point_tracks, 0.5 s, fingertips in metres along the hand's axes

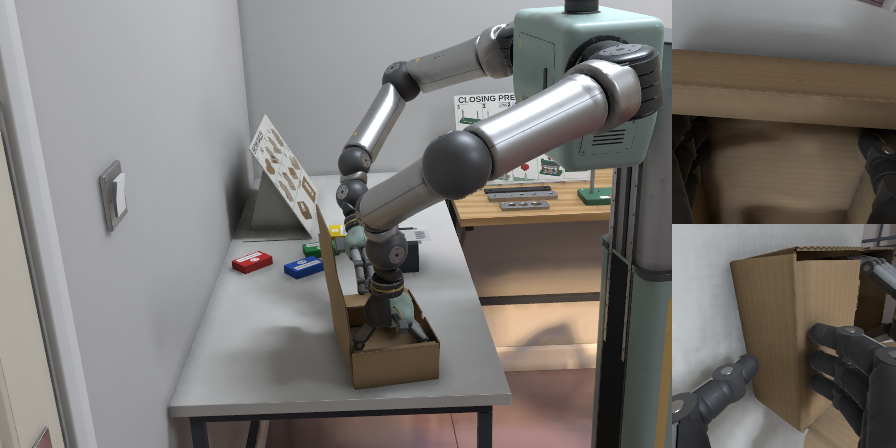R 72 144 1708, 15 88 -45, 7 -46 -89, 40, tips 0 -29 143, 23 28 145, 0 28 145, -23 28 145. L 104 260 1540, 5 93 37, -99 11 -12, 122, tips 0 71 145, 23 -69 146, 0 -69 147, -23 -69 147. Base. Camera 1598, -6 -94 -34
0: (360.1, 240.2, 1.761)
1: (367.7, 296.1, 1.734)
2: (370.7, 285.3, 1.682)
3 thumb: (0.000, -0.029, 0.143)
4 index: (0.023, 0.028, 0.145)
5 middle: (0.000, 0.028, 0.145)
6 ring: (-0.023, 0.028, 0.145)
10: (387.5, 303.1, 1.495)
11: (352.9, 363.8, 1.531)
12: (425.5, 354.2, 1.548)
13 thumb: (0.000, 0.071, 0.145)
14 index: (0.023, -0.069, 0.146)
15 middle: (0.000, -0.069, 0.147)
16 ring: (-0.023, -0.069, 0.147)
base: (0.000, 0.000, 0.000)

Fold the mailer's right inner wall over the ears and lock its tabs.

0: (360.8, 245.7, 1.752)
1: (367.7, 303.6, 1.742)
2: (372.1, 292.1, 1.671)
3 thumb: (0.000, -0.036, 0.145)
4 index: (0.023, 0.039, 0.147)
5 middle: (0.000, 0.038, 0.147)
6 ring: (-0.023, 0.038, 0.147)
10: (388.2, 308.6, 1.497)
11: (352.1, 368.6, 1.534)
12: (426.6, 359.0, 1.552)
13 thumb: (0.000, 0.080, 0.141)
14 index: (0.023, -0.071, 0.146)
15 middle: (0.000, -0.072, 0.146)
16 ring: (-0.023, -0.068, 0.147)
